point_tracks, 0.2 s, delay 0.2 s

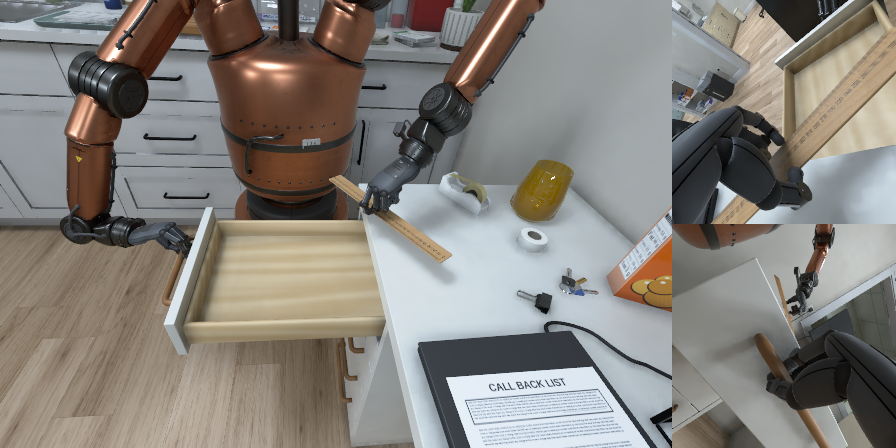R -333 63 730, 66 68 32, 74 -55 -39, 0, tips 12 35 103, 17 42 104, 2 40 105, -11 49 101. L 85 -25 640, -7 76 65, 80 -34 49, 18, tips 14 -18 91, 14 -59 92, 5 -38 53, -9 -36 47. Camera 1179, 7 -76 -65
0: (141.8, 214.5, 0.691)
1: (184.8, 253.1, 0.734)
2: (189.9, 248.6, 0.726)
3: (0.012, 0.035, 0.103)
4: (0.017, 0.042, 0.104)
5: (0.002, 0.040, 0.105)
6: (-0.011, 0.049, 0.101)
10: (388.6, 156.1, 0.562)
11: (385.0, 207.1, 0.650)
12: (370.7, 213.5, 0.631)
13: (0.014, -0.018, 0.091)
14: (0.014, -0.059, 0.092)
15: (0.005, -0.038, 0.053)
16: (-0.009, -0.036, 0.047)

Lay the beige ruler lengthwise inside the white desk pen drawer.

0: (140.9, 213.9, 0.689)
1: (184.0, 252.8, 0.731)
2: (189.0, 248.2, 0.724)
3: (0.018, 0.061, 0.090)
4: (0.016, 0.027, 0.097)
5: (0.004, 0.033, 0.100)
6: (-0.010, 0.046, 0.099)
10: (353.5, 158.2, 0.553)
11: (350.2, 210.0, 0.639)
12: (343.4, 215.7, 0.624)
13: (0.014, -0.024, 0.089)
14: (0.015, -0.051, 0.089)
